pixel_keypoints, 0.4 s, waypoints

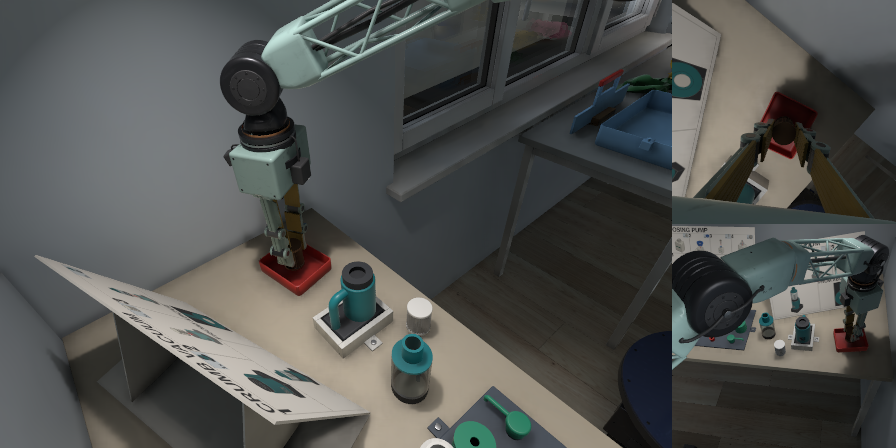R -90 45 802, 8 76 64, 39 -62 69, 39. Camera 608, -8 -76 -64

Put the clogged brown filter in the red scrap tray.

R445466508449550512460526503
